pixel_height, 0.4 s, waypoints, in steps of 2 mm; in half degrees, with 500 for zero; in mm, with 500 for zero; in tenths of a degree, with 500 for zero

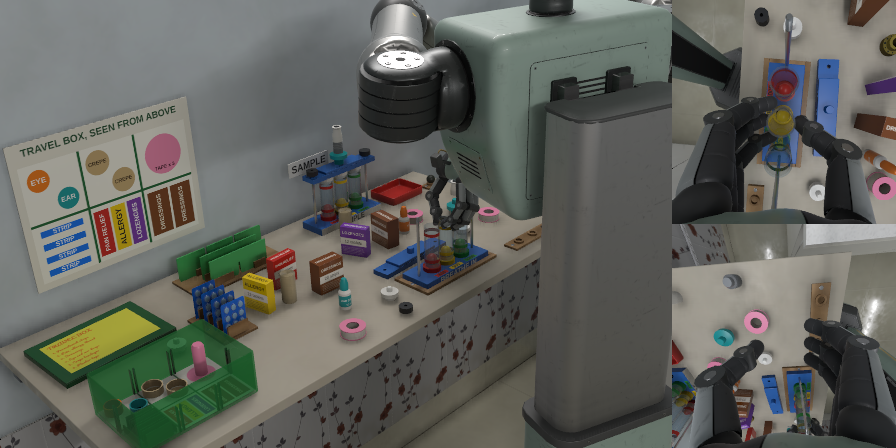R 356 720 1769, -1 100 0, 68 1 -74, 47, tips 0 -33 145, 23 31 146, 0 31 147, -23 31 146. L 179 742 1572, -28 91 -31, -69 4 73, 27, tips 0 20 144, 23 -17 145, 0 -24 146, -23 -14 145. Base. Camera 1759, -3 42 91, 100 6 0

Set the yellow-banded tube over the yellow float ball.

R513169519500500500501t500500500i500500500m500500500r500500500 L445219509500500500502t500501500i500498500m500499500r500499500 B500500500
